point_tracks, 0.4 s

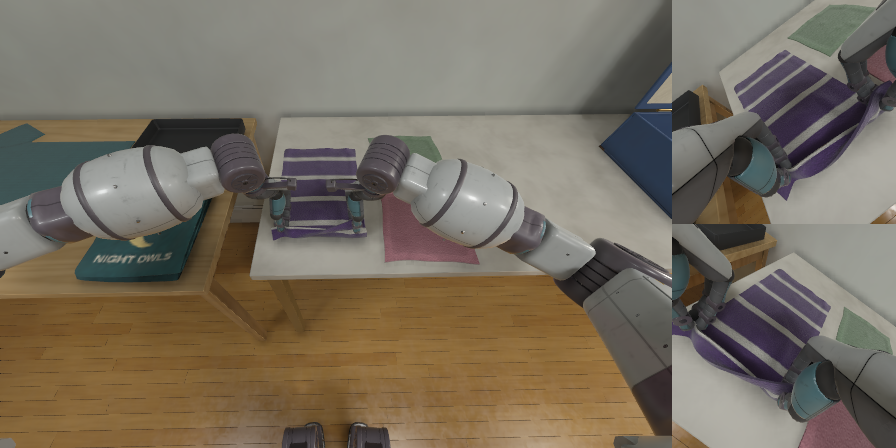R 54 6 685, 0 82 58, -11 -57 81, 0, tips 19 52 151, 26 68 154, 6 67 153. L -149 1 686, 0 81 58, -10 58 -81, 0, tips 19 -51 152, 28 -69 155, 5 -66 154. Base. Head 0 54. Camera 624, 0 -58 -81
0: (356.8, 185.9, 0.616)
1: (355.1, 227.2, 0.677)
2: (353.9, 223.0, 0.693)
3: (0.019, 0.052, 0.151)
4: (0.026, 0.068, 0.154)
5: (0.006, 0.067, 0.153)
10: (274.7, 184.4, 0.616)
11: (280.1, 225.6, 0.678)
12: (282.0, 221.4, 0.694)
13: (0.019, -0.051, 0.152)
14: (0.028, -0.069, 0.155)
15: (0.005, -0.066, 0.154)
base: (0.000, 0.000, 0.000)
head: (0.001, 0.950)

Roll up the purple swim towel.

0: (355.4, 176.3, 0.667)
1: (354.7, 219.9, 0.694)
2: (353.5, 217.9, 0.713)
3: (0.026, 0.083, 0.137)
4: (0.029, 0.047, 0.144)
5: (0.006, 0.057, 0.149)
10: (279.4, 175.0, 0.666)
11: (281.6, 218.7, 0.695)
12: (283.7, 216.6, 0.713)
13: (0.026, -0.085, 0.136)
14: (0.029, -0.044, 0.143)
15: (0.006, -0.056, 0.148)
head: (0.001, 0.952)
